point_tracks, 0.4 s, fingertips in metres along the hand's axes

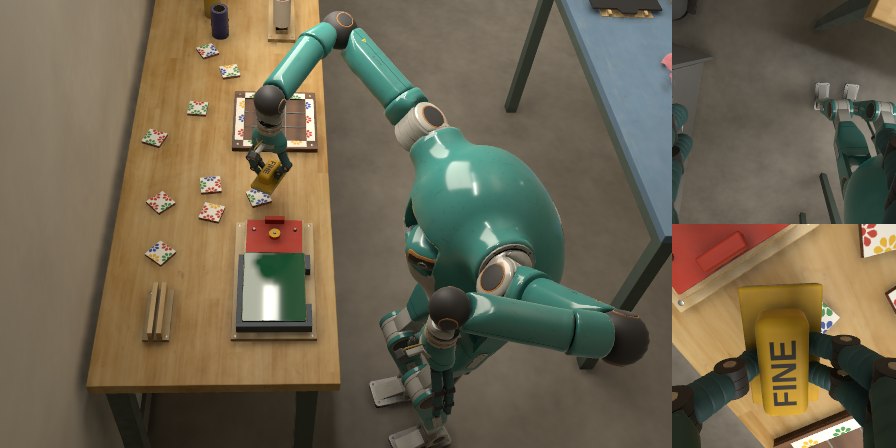R -169 -135 1900, -7 63 77, -91 -35 21, 26, tips 0 -22 145, 12 21 146, -12 21 146. L 175 291 1439, -7 64 77, -31 -74 59, 126, tips 0 75 145, 12 -74 147, -12 -74 147. Base. Camera 1518, 7 -64 -77
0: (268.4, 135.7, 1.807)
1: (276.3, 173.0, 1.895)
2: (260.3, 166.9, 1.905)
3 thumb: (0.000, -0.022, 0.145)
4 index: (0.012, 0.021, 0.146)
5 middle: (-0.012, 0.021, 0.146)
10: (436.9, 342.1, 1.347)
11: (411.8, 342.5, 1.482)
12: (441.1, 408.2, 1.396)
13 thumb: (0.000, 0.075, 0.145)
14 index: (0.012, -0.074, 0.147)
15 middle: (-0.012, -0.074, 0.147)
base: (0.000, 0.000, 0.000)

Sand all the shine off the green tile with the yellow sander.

0: (259.9, 169.4, 1.735)
1: (266.4, 204.6, 1.826)
2: (253.9, 202.3, 1.827)
3 thumb: (0.000, 0.005, 0.132)
4 index: (0.012, 0.000, 0.138)
5 middle: (-0.012, -0.002, 0.138)
10: (437.1, 342.2, 1.347)
11: (411.9, 342.5, 1.482)
12: (441.2, 408.2, 1.396)
